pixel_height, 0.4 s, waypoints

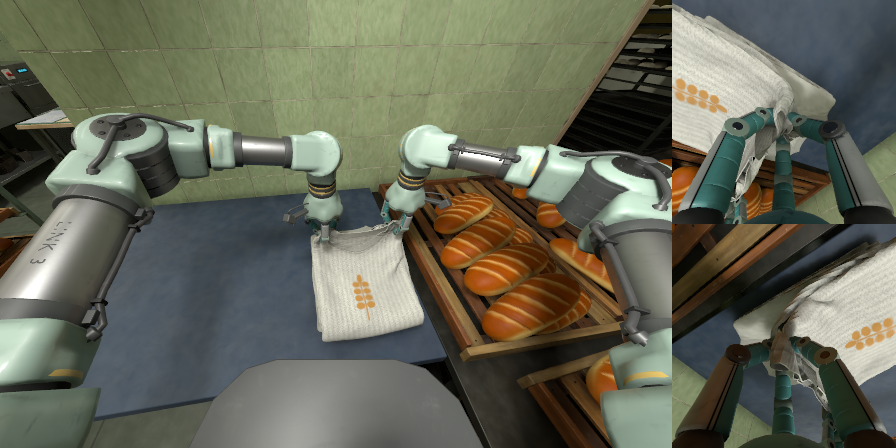R 167 426 456, -1 100 8, -78 4 -62, 4, tips 0 -9 147, 8 7 149, -10 4 148. L -32 426 425, -1 100 8, -93 -4 36, 6, tips 0 10 147, 13 -4 148, -8 -6 148. Base. Head 0 42. Camera 620, 0 67 74, 100 0 0

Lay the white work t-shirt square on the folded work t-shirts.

R384228124493500498504t500515491i478484485m522490486 L322234124494500499494t500486493i479508488m519513486 B500500500
